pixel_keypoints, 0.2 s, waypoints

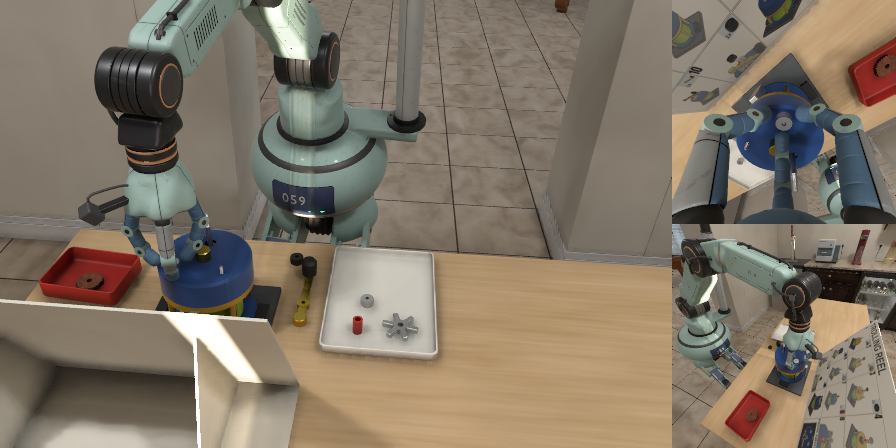R -223 48 838, -1 82 57, -25 -55 79, 30, tips 0 -24 146, 21 12 146, -19 8 145. Base. Camera 661, 0 -82 -57

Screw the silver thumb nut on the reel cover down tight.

R322436499336571494335531504t500498500i501501500m491510502 B500500500
